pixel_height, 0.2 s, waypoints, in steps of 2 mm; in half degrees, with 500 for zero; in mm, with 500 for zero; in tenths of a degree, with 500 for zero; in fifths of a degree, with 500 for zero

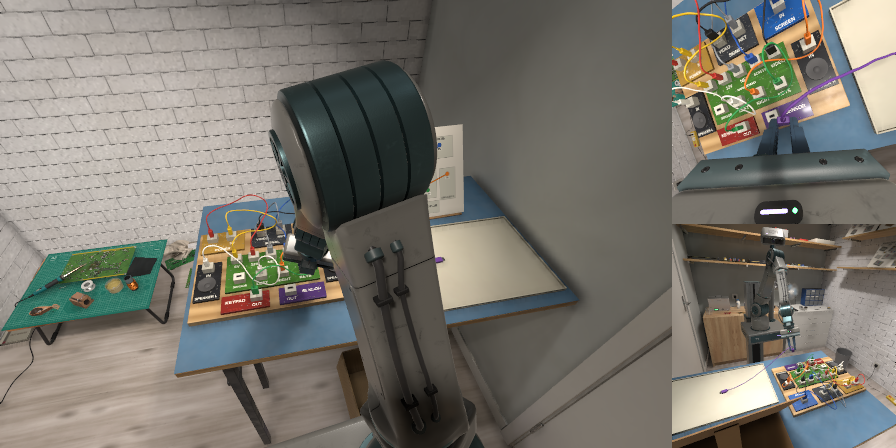R -68 597 496, -16 92 36, 98 20 -8, 16. Base. Head -16 43. Camera 1551, 0 68 73, 100 0 0

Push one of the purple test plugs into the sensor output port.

R297271475513489491484 B500500500
